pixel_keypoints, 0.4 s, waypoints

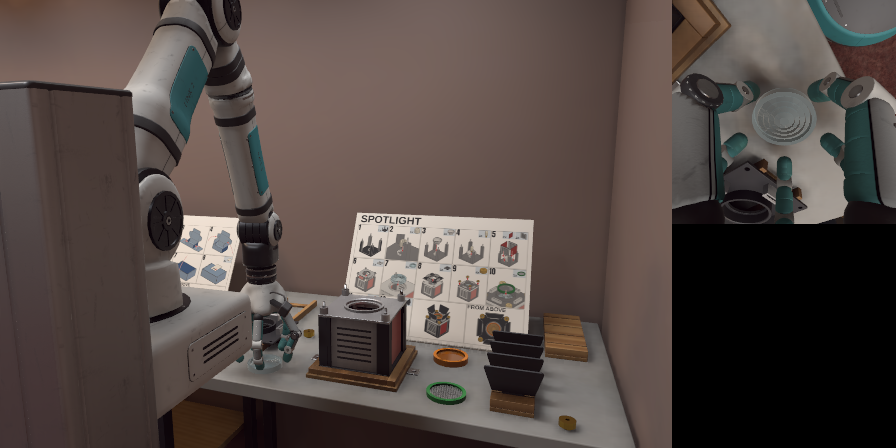R -144 258 1051, 1 99 17, -93 -5 35, 82, tips 0 -49 146, 46 -15 147, 28 40 147, -28 40 146, -46 -15 147. Base. Camera 1262, -1 -99 -17

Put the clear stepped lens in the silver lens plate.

R426612502452702501405691503t500500500i500500500m500500500r500500500l500500500 B500500500
